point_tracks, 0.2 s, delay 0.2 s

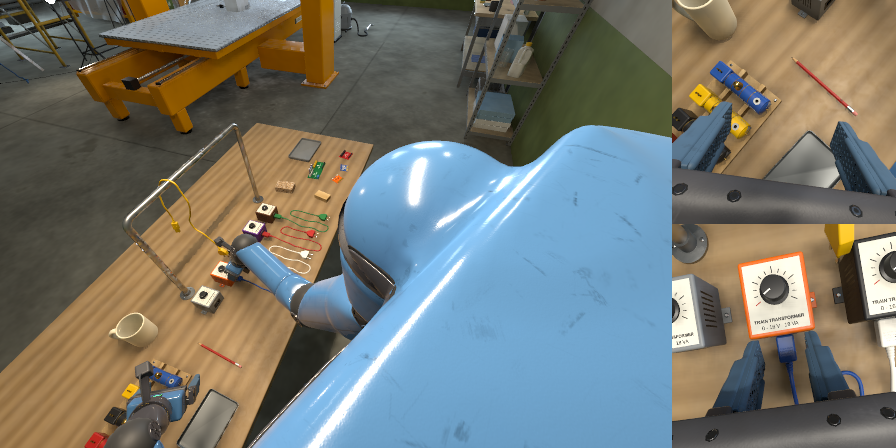R -365 174 980, -41 48 77, 32 -72 62, 40. L -391 388 646, -28 14 95, 96 -3 29, 94. Camera 928, 0 -65 -76
0: (239.1, 258.4, 0.887)
1: (229.9, 278.0, 0.961)
2: (239.0, 264.3, 0.998)
10: (153.7, 411.6, 0.532)
11: (197.8, 380.5, 0.662)
12: (143.8, 390.1, 0.629)

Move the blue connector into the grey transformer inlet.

0: (243.4, 265.1, 0.915)
1: (234.1, 283.5, 0.989)
2: (242.8, 270.0, 1.026)
10: (153.8, 411.6, 0.532)
11: (197.8, 380.6, 0.662)
12: (143.9, 390.0, 0.629)
